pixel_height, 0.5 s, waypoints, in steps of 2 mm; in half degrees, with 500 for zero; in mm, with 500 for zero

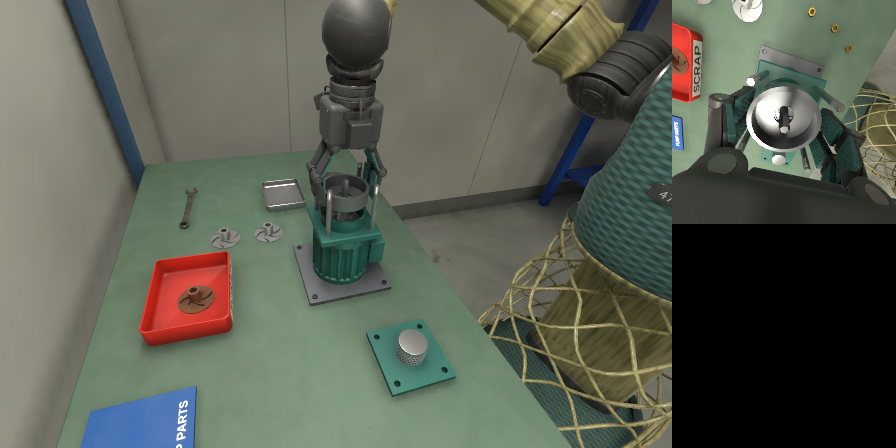R 28 286 466, 0 100 0, 96 0 29, 80. Camera 1234, 3 61 79, 100 -5 0

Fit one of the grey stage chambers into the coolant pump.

R343200462500500500490
